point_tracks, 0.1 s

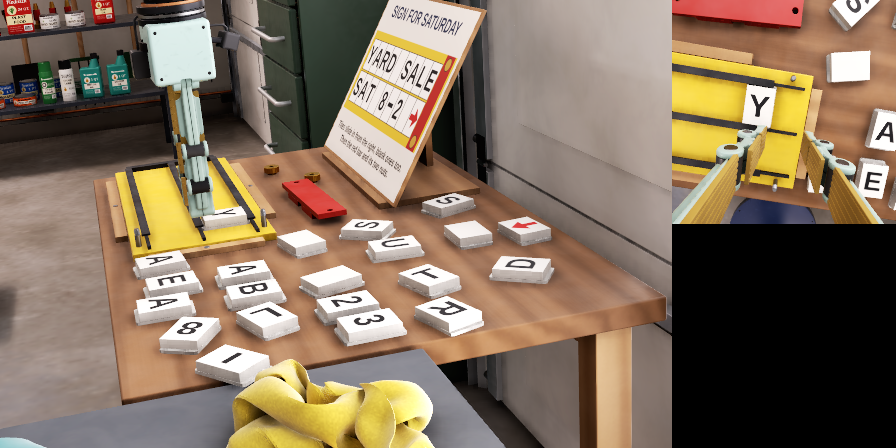R -193 -43 1438, 9 95 31, 27 27 -92, 52. Camera 456, -9 -95 -30
0: (183.9, 107.2, 1.400)
1: (192.1, 185.7, 1.471)
2: (199.9, 198.4, 1.405)

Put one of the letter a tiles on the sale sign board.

0: (163.4, 115.2, 1.358)
1: (171.6, 196.1, 1.427)
2: (180.0, 209.3, 1.362)
